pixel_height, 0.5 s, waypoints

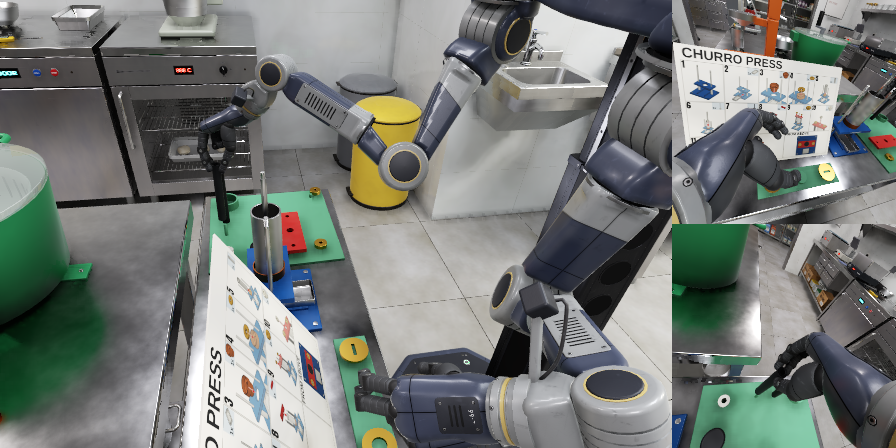R -237 450 820, -10 98 -18, -96 -5 28, 9, tips 15 35 125, 25 59 125, 6 58 125, -10 40 58, -22 41 53. L 90 451 315, -20 67 72, 96 0 27, 59, tips 15 -9 124, 23 -84 125, 6 -84 125, -10 -41 66, -21 -39 60. Base. Camera 643, 2 59 81, 100 -4 0

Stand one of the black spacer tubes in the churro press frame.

R214158216500492500491t501514495i498493498m500494498r499503498l500501498 L396375192500500500499t500501500i500500500m500499500r500500500l500500500 B500500500
